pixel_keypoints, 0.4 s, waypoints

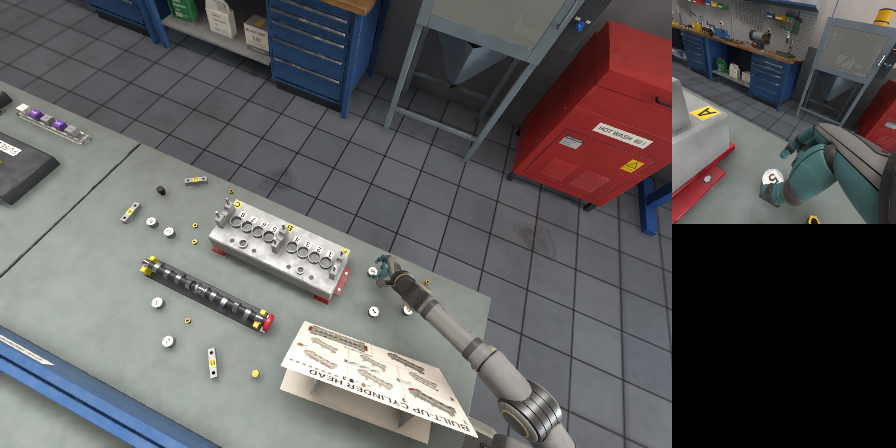R 126 142 1010, -57 25 78, 32 -81 49, 26, tips 13 13 105, 12 66 105, 6 37 62. Base. Camera 990, 10 -48 -87

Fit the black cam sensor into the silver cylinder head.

R566556502t500501500i500500500m500500501 B500500500
